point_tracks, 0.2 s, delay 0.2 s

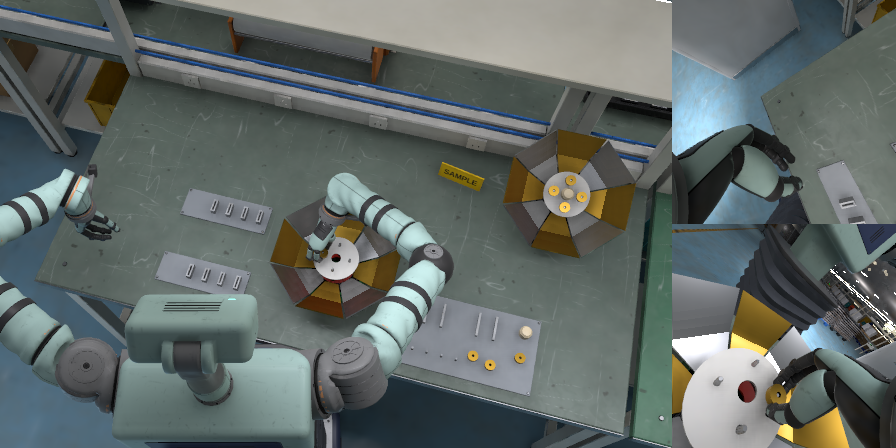R -33 69 1734, 2 41 91, -68 67 -29, 19, tips 11 23 104, 20 55 105, 6 54 105. L -521 17 1648, 61 34 72, 79 -38 -48, 16, tips 13 -25 105, 20 -54 105, 6 -54 106. Base. Camera 1718, -1 -41 -91
0: (319.5, 231.4, 1.625)
1: (327.1, 245.8, 1.740)
2: (316.1, 256.8, 1.729)
3: (0.011, 0.023, 0.104)
4: (0.020, 0.055, 0.105)
5: (0.006, 0.054, 0.105)
10: (64.3, 212.3, 1.562)
11: (115.0, 227.4, 1.639)
12: (105.0, 233.3, 1.657)
13: (0.013, -0.025, 0.105)
14: (0.020, -0.054, 0.105)
15: (0.006, -0.054, 0.106)
base: (0.000, 0.000, 0.000)

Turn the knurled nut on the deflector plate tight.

0: (320.1, 231.6, 1.625)
1: (326.8, 251.4, 1.734)
2: (317.2, 251.0, 1.735)
3: (0.015, 0.029, 0.103)
4: (0.019, 0.052, 0.104)
5: (0.005, 0.049, 0.104)
10: (64.5, 212.3, 1.562)
11: (115.1, 227.3, 1.639)
12: (105.1, 233.3, 1.657)
14: (0.020, -0.053, 0.105)
